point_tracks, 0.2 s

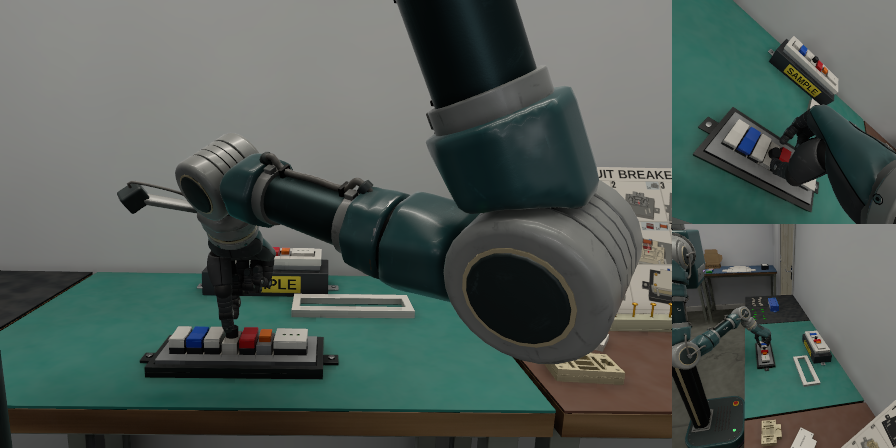R -139 122 624, -2 98 19, -2 -19 98, 14, tips 16 27 124, 16 67 125, 7 46 66, -10 41 58, -22 39 53. Base. Camera 309, 2 -98 -19
0: (229.0, 226.1, 0.602)
1: (227.9, 319.3, 0.608)
2: (233.1, 309.5, 0.641)
3: (0.016, 0.027, 0.124)
4: (0.016, 0.067, 0.125)
5: (0.007, 0.046, 0.066)
6: (-0.010, 0.041, 0.058)
7: (-0.022, 0.039, 0.053)
base: (0.000, 0.000, 0.000)

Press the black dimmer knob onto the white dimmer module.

0: (230.4, 220.3, 0.611)
1: (229.5, 312.3, 0.617)
2: (234.6, 302.9, 0.651)
3: (0.016, 0.026, 0.124)
5: (0.007, 0.043, 0.071)
6: (-0.010, 0.040, 0.063)
7: (-0.021, 0.039, 0.057)
